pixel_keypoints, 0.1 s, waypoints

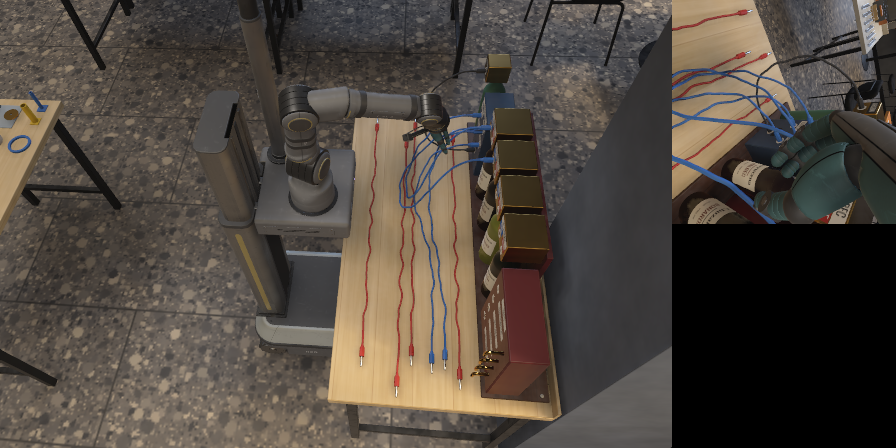R 300 -215 1429, 42 69 59, 10 -69 72, 25, tips 13 21 105, 18 58 105, 3 58 105. Base. Camera 1476, -5 -52 -85

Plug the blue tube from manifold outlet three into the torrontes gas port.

R593327496604387501603376496t500500500i500501500m500500500 B500500500
